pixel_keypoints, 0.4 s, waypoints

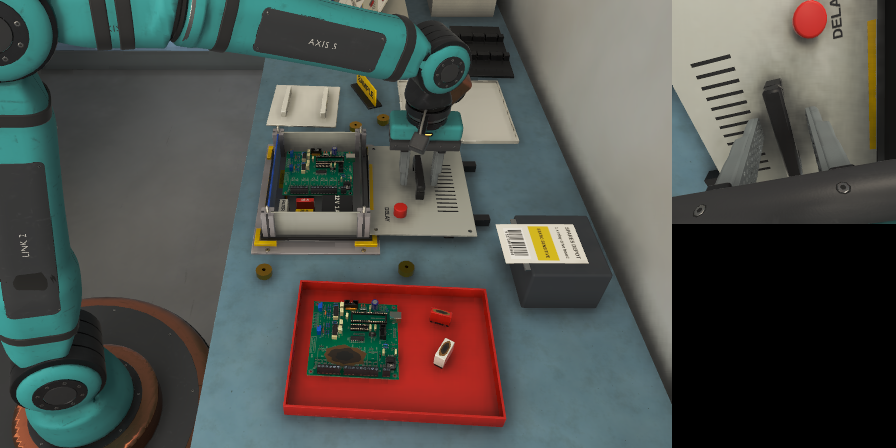R 142 -80 984, 0 71 71, -100 -2 2, 40. Camera 671, 0 -71 -70

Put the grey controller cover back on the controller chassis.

R589341500588429501576428500
